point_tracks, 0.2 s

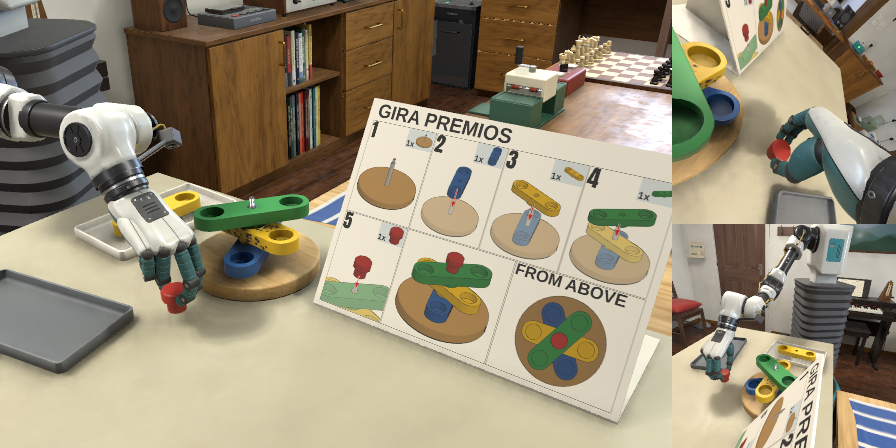R -215 85 939, 0 89 45, 78 28 -56, 29, tips 16 24 124, 24 67 125, 6 69 126, -10 43 56, -22 41 51. Base. Camera 544, 0 -90 -44
0: (164.0, 205.7, 0.886)
1: (162.4, 280.9, 0.953)
2: (186.2, 293.0, 0.925)
3: (0.016, 0.024, 0.124)
4: (0.024, 0.067, 0.125)
5: (0.006, 0.069, 0.126)
6: (-0.010, 0.043, 0.056)
7: (-0.022, 0.041, 0.051)
base: (0.000, 0.000, 0.000)

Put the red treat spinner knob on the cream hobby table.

0: (165.3, 217.8, 0.893)
1: (167.3, 293.6, 0.956)
2: (183.8, 302.2, 0.937)
3: (0.017, 0.044, 0.119)
4: (0.023, 0.058, 0.123)
5: (0.005, 0.056, 0.122)
6: (-0.011, 0.043, 0.055)
